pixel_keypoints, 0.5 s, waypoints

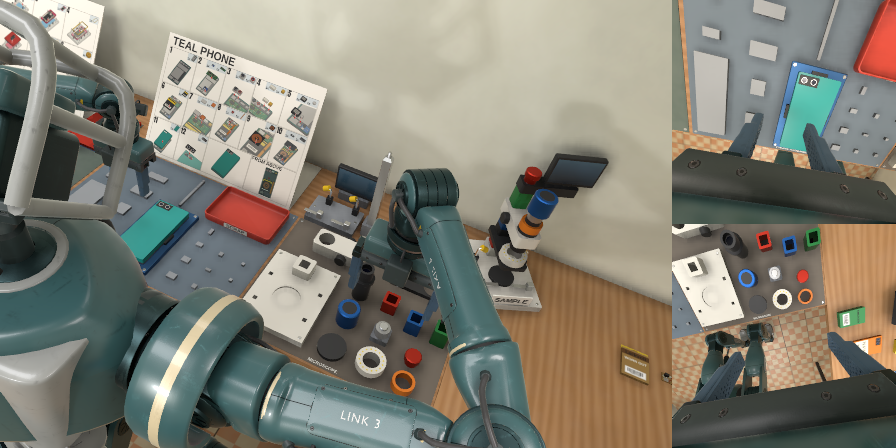R 83 107 790, -14 69 71, 91 38 -19, 110. L -426 -83 1092, -13 69 71, 91 38 -19, 54. Base. Camera 1675, 14 -69 -71

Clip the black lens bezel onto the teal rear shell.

R572525500 L264341446302435444248400455 B500500500
